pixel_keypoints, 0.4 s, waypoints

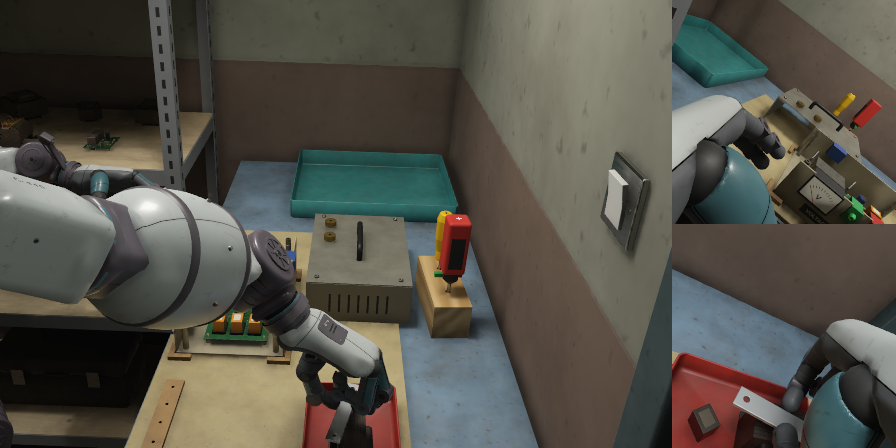R 14 261 928, 1 89 45, 96 11 -25, 4, tips 24 40 134, 27 74 136, 9 55 79. L -412 -21 1369, 54 70 -47, -80 25 -55, 105, tips 21 5 153, 30 -121 155, 6 -121 154. Base. Camera 1549, 3 -89 -45

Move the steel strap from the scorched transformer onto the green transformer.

R486617563481716559494719561t501507497i501493497m500500500 L278426500t500500501m499500500 B500500500
